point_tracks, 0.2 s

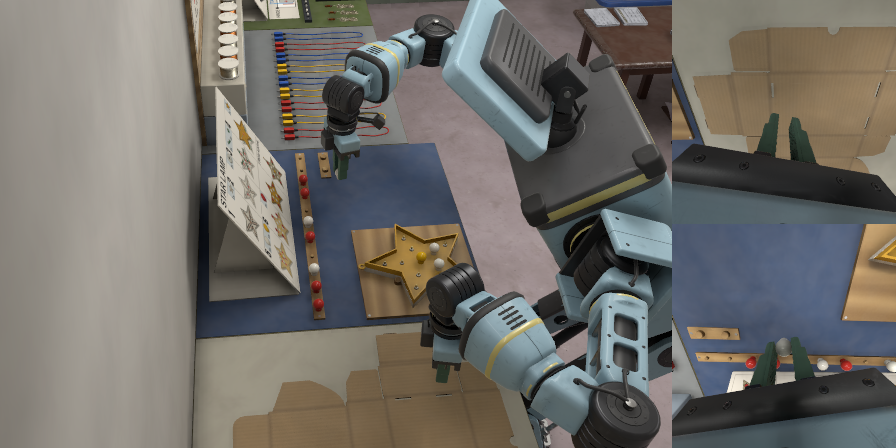R 10 -126 1822, -3 74 67, 36 63 -69, 21. L 188 260 1375, -1 74 67, -13 66 -74, 16. Base. Camera 1222, 1 -74 -67
0: (340.9, 127.4, 1.742)
1: (336.0, 164.5, 1.836)
2: (342.2, 174.6, 1.808)
10: (448.3, 325.1, 1.295)
11: (441.0, 377.8, 1.362)
12: (441.6, 361.4, 1.389)
base: (0.000, 0.000, 0.000)

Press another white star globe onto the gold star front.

0: (357.0, 139.0, 1.711)
1: (352.3, 177.8, 1.801)
2: (357.1, 185.4, 1.781)
10: (448.3, 325.2, 1.295)
11: (441.0, 377.9, 1.362)
12: (441.6, 361.4, 1.389)
